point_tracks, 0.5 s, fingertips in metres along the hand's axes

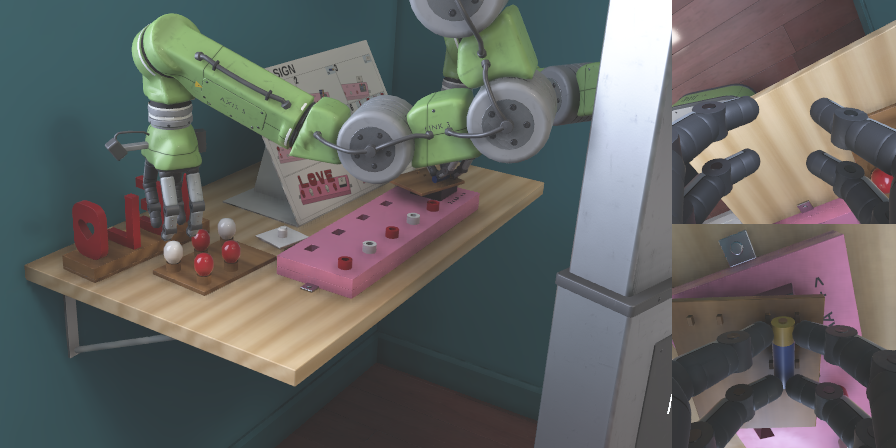R 212 -105 1892, -12 94 33, 64 32 -70, 11, tips 18 -13 147, 18 13 147, -18 8 145, -18 -9 145. L -231 -1 1380, -4 92 40, -46 -37 81, 30, tips 18 23 147, 18 -23 147, -18 -23 147, -18 23 147. Base. Camera 732, 4 -92 -40
0: (452.9, 109.5, 1.853)
1: (437.5, 167.1, 1.903)
2: (448.7, 171.5, 1.882)
3 thumb: (0.018, -0.013, 0.147)
4 index: (0.018, 0.013, 0.147)
5 middle: (-0.018, 0.008, 0.145)
6 ring: (-0.018, -0.009, 0.145)
10: (170.4, 142.3, 1.332)
11: (167.3, 215.7, 1.400)
12: (178.6, 228.6, 1.360)
13 thumb: (0.018, 0.023, 0.147)
14 index: (0.018, -0.023, 0.147)
15 middle: (-0.018, -0.023, 0.147)
16 ring: (-0.018, 0.023, 0.147)
base: (0.000, 0.000, 0.000)

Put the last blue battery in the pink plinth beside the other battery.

0: (452.8, 109.7, 1.853)
1: (431.8, 165.1, 1.914)
2: (454.6, 174.1, 1.871)
3 thumb: (0.018, -0.031, 0.146)
4 index: (0.018, 0.031, 0.147)
5 middle: (-0.018, 0.030, 0.146)
6 ring: (-0.018, -0.030, 0.146)
10: (170.4, 142.3, 1.332)
11: (167.3, 215.7, 1.400)
12: (178.6, 228.6, 1.359)
